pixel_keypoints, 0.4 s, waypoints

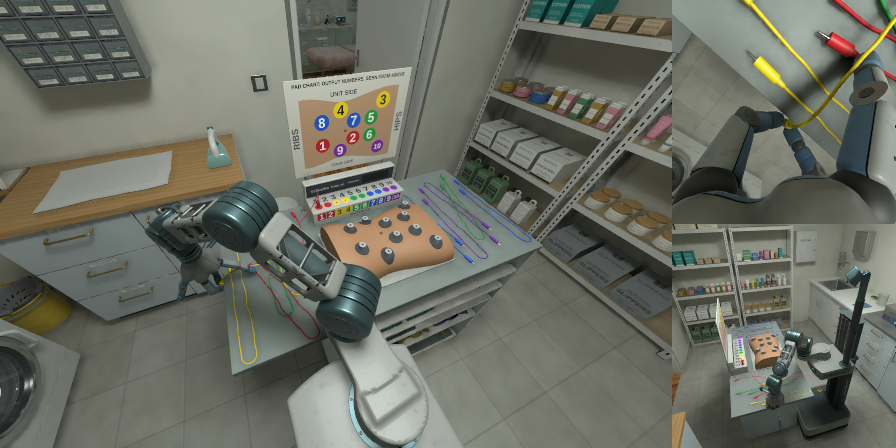R -373 192 773, 10 68 73, 38 65 -66, 6, tips 0 -13 158, 111 0 148, 0 12 157, -112 0 148. Base. Camera 1570, 0 -70 -71

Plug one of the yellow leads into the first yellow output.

R367556508386584503386591511t500503499i500500500m500496498r500500500 B500500500
